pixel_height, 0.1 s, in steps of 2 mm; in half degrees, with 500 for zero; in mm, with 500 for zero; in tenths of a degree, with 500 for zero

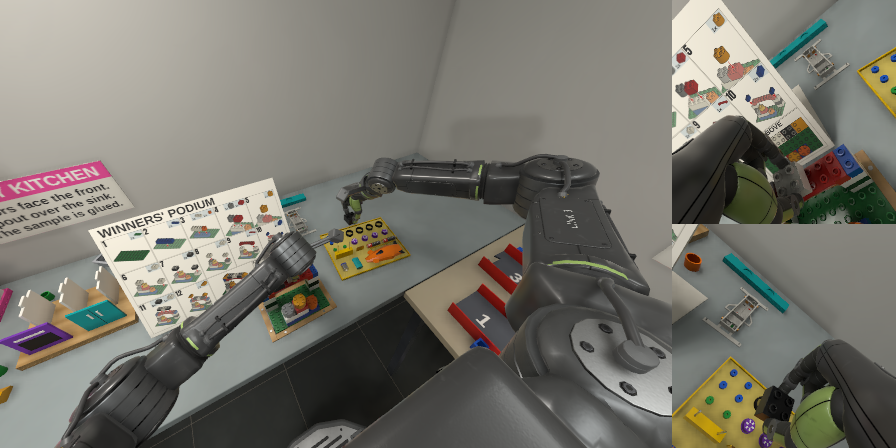R 45 515 561, 1 100 -1, -52 1 86, 15, tips 16 25 124, 15 64 125, 6 45 63, -10 43 56, -22 42 51. L -118 542 375, 0 100 0, 51 0 -86, 14, tips 15 -26 124, 15 -66 125, 7 -45 63, -10 -43 56, -22 -42 51. Base. Camera 1438, 0 70 71, 100 0 0

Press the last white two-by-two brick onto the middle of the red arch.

R350215462500500500486t504539484i507465482m500500500r500500500l501499500 L289271448500500500486t504463484i506536483m500501500r500500500l501501500 B500500500
